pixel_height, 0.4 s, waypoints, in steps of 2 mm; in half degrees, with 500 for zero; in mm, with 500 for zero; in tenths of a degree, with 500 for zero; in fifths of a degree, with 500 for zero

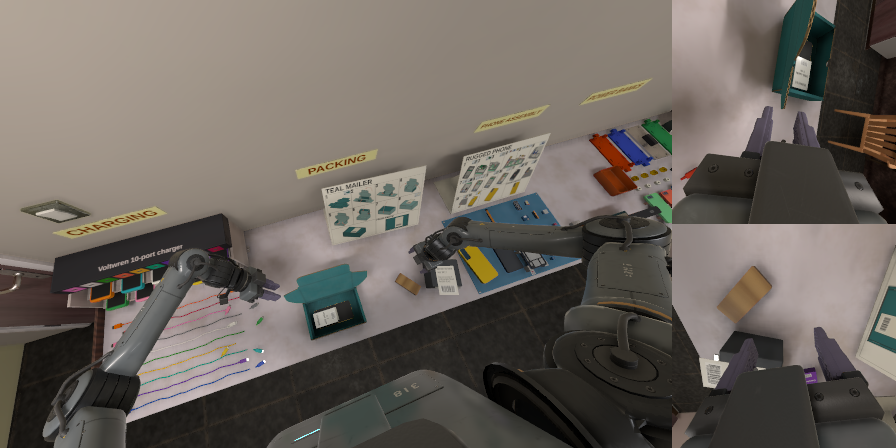R 326 882 187, 0 100 0, -41 0 91, 76. L -208 797 61, 58 79 -19, 26 -39 -88, 30. Base. Head -20 69. Camera 1847, 0 93 36, 100 0 0

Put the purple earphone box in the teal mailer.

R441241473500495500500 L274291525 B500500500
